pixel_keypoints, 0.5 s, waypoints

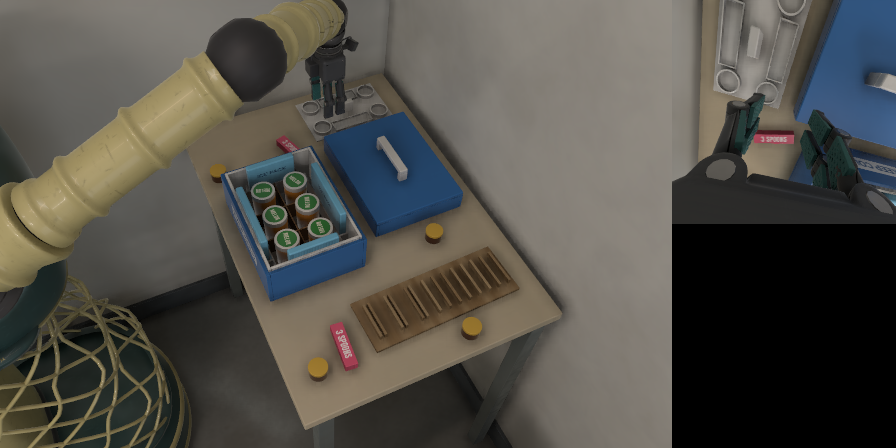R -19 -293 1519, -1 61 79, 42 72 -55, 59. Base. Camera 1161, 0 -61 -79

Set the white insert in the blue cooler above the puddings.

R506231557498277553512305555 B500500500
